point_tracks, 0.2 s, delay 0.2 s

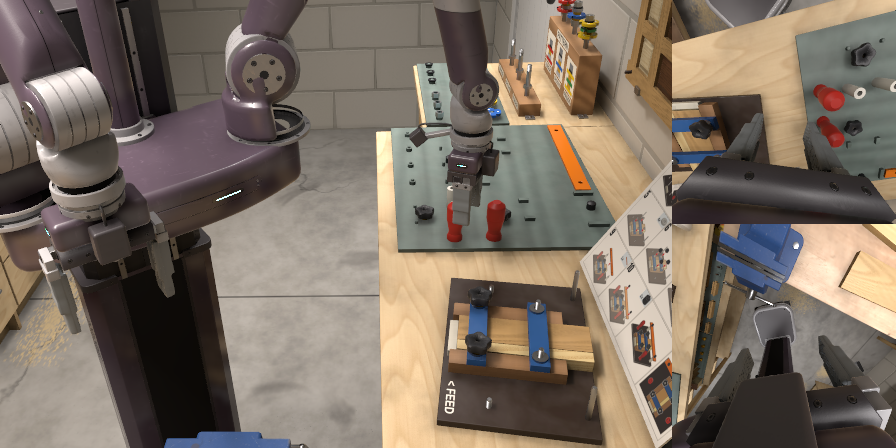R -236 82 756, 4 84 54, -84 33 -44, 94. L 229 -28 1212, 5 84 54, 42 -51 75, 57. Base. Camera 1630, -4 -84 -54
0: (92.8, 204.5, 0.691)
1: (167.6, 279.5, 0.781)
2: (65.6, 318.7, 0.731)
10: (469.4, 145.3, 1.148)
11: (471.9, 196.7, 1.241)
12: (459.6, 218.3, 1.183)
base: (0.000, 0.000, 0.000)

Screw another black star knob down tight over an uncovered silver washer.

0: (92.7, 204.4, 0.691)
1: (167.6, 279.5, 0.781)
2: (65.6, 318.7, 0.731)
10: (455.2, 129.2, 1.200)
11: (446.2, 179.2, 1.297)
12: (459.2, 199.8, 1.233)
